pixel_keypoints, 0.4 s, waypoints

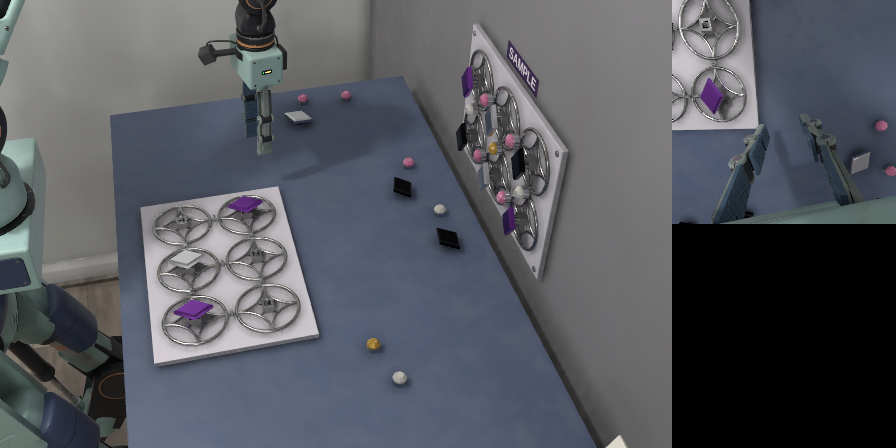R -140 -160 1544, -4 77 64, -44 -59 68, 48. Base. Camera 1010, -1 -74 -67

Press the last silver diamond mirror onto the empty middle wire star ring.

R454224577461320576452292575 B500500500
